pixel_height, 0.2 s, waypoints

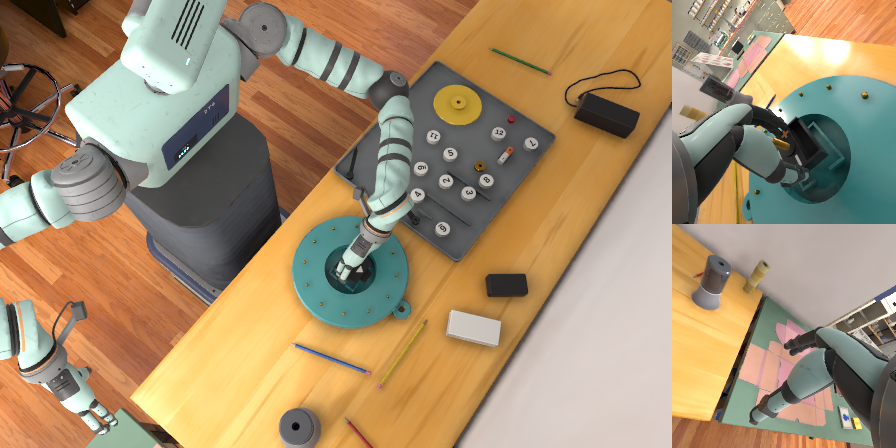R -387 936 83, 1 100 0, 54 -1 -84, 81, tips 13 -10 103, 18 89 104, 3 90 105. L 45 1135 383, 0 100 0, 61 0 79, 56, tips 13 -6 105, 20 -74 105, 5 -74 105. Base. Camera 1198, 1 92 39, 100 -1 0

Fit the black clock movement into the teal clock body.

R098396262 L350264053500501500485t502465492i499519498m500519496 B500500500
